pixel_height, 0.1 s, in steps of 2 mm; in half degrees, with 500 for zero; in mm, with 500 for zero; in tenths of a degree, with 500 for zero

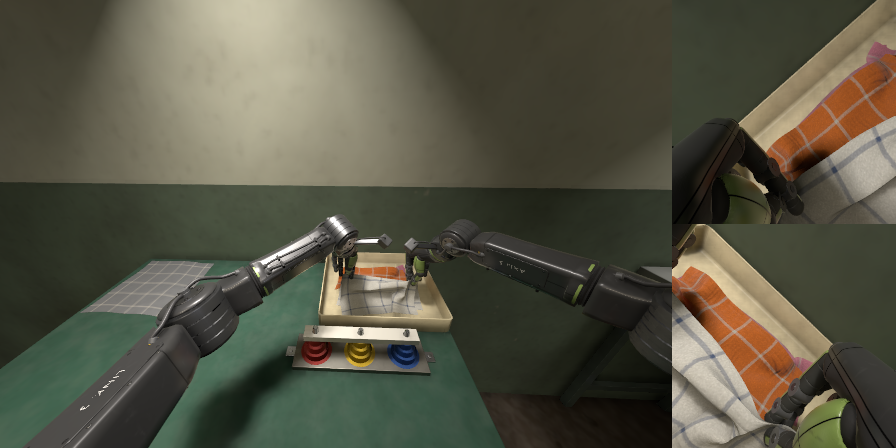R 220 433 521, -7 100 -1, -19 0 98, 0, tips 15 35 123, 21 47 125, 7 51 125, -13 47 122, -28 49 109. L 42 430 537, 2 100 -1, -15 -1 -99, 0, tips 10 -54 116, 20 -37 120, 4 -61 125, -13 -47 121, -28 -48 109. Base. Camera 1306, 0 44 90, 100 0 0

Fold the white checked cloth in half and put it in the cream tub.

R408277432500500500500t505536482i497478488m498489494r500501500l500501500 L349274433500500500500t508484491i498510494m501509495r500500500l500500500 B500500500
